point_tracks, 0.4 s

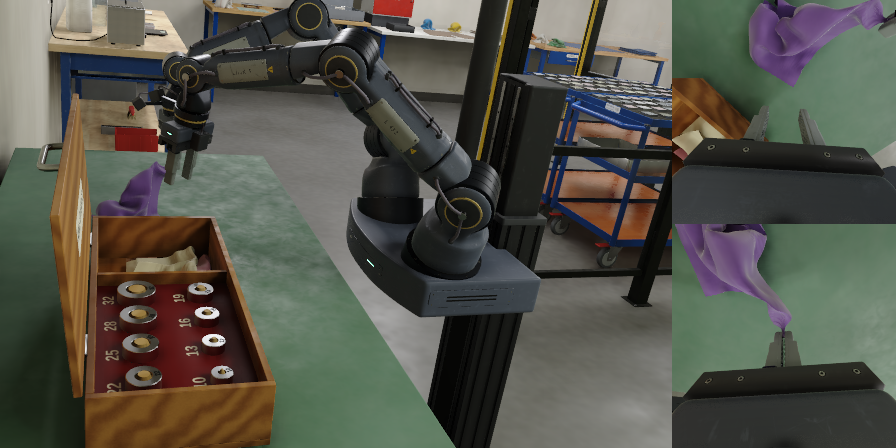R -380 -142 1633, -12 92 36, -53 -37 76, 2. L -327 -101 1440, -28 85 44, 49 -27 83, 43. Base. Camera 616, 12 -92 -37
0: (175.6, 112.8, 1.589)
1: (175.5, 164.2, 1.624)
2: (172.2, 161.3, 1.642)
10: (188.3, 121.5, 1.387)
11: (187.6, 171.3, 1.466)
12: (167.2, 177.7, 1.414)
base: (0.000, 0.000, 0.000)

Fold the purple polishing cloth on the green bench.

0: (175.5, 112.8, 1.589)
1: (175.5, 164.2, 1.624)
2: (172.1, 161.3, 1.642)
10: (183.9, 134.5, 1.422)
11: (177.2, 182.4, 1.496)
12: (164.9, 190.5, 1.441)
